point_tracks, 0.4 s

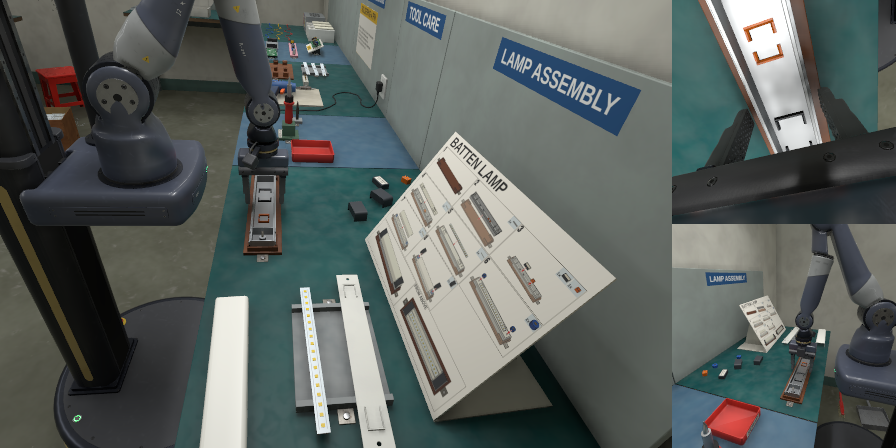R -173 -64 935, -8 82 57, -99 1 -15, 70. Base. Camera 527, 9 -82 -57
0: (262.5, 151.3, 0.867)
1: (282.4, 196.8, 0.942)
2: (244.9, 196.8, 0.929)
base: (0.000, 0.000, 0.000)

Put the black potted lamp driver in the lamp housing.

0: (284.4, 125.5, 0.858)
1: (301.9, 170.9, 0.944)
2: (266.3, 175.8, 0.910)
